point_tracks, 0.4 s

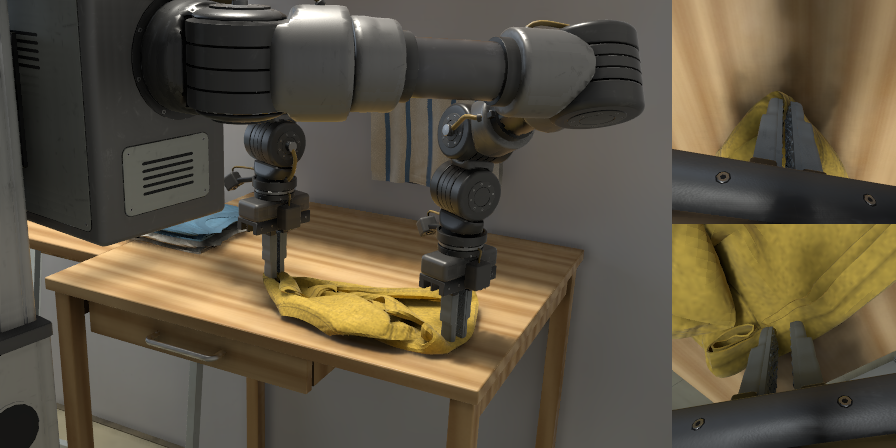R 169 152 1195, -3 95 31, 75 -18 63, 13. L -99 72 1341, -2 95 30, 71 -20 68, 5. Base. Camera 524, 3 -95 -31
0: (459.2, 250.2, 1.158)
1: (445.3, 332.2, 1.185)
2: (460.6, 326.2, 1.206)
10: (273.5, 195.7, 1.305)
11: (279.3, 265.9, 1.350)
12: (267.4, 269.5, 1.333)
base: (0.000, 0.000, 0.000)

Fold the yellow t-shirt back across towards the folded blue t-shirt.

0: (459.0, 253.0, 1.159)
1: (445.2, 335.0, 1.186)
2: (460.5, 328.9, 1.206)
10: (255.0, 188.0, 1.314)
11: (261.4, 257.9, 1.359)
12: (248.6, 261.6, 1.341)
